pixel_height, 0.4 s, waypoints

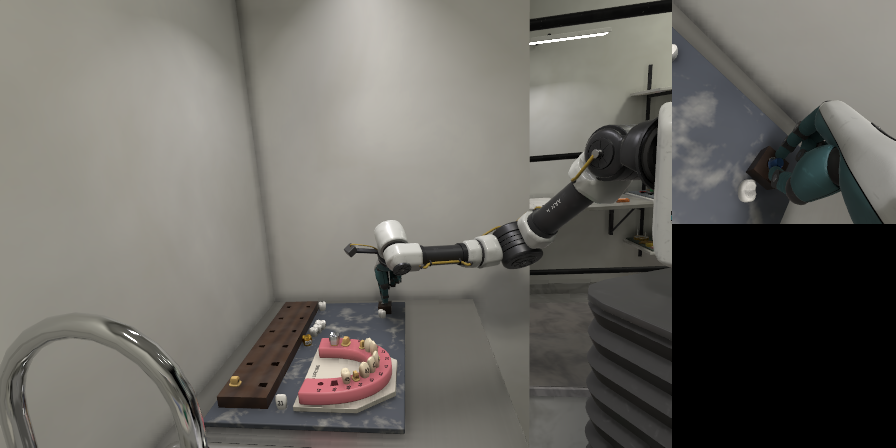R 96 433 1065, 0 100 0, -1 0 100, 2, tips 15 34 123, 16 58 125, 6 43 73, -10 40 65, -21 39 59. Base. Camera 486, -2 19 98, 100 9 0

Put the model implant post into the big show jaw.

R383293065500500500498t502516495i502486495m500500495r500500495l501500497 B500500500
